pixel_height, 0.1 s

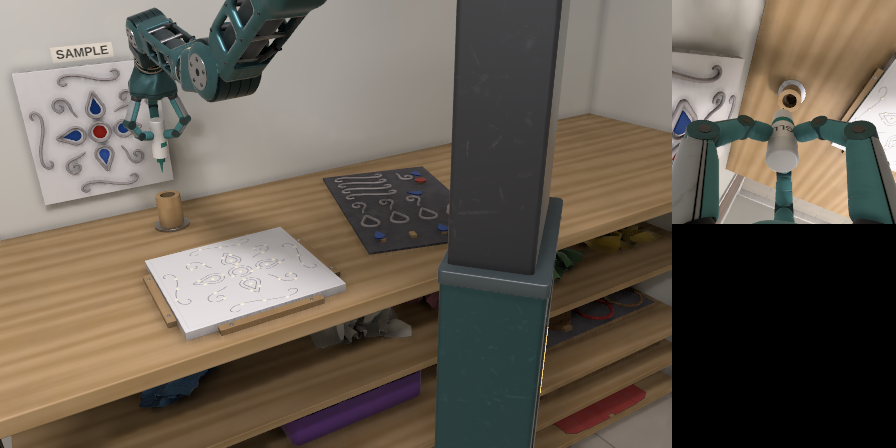R -379 338 1220, -8 99 11, 33 13 -93, 25, tips 0 -22 136, 17 10 136, -17 10 136. Base. Camera 538, -2 41 91, 100 4 0

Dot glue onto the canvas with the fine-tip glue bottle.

R159145183500500500485t500505498i496493496m505493496 B500500500
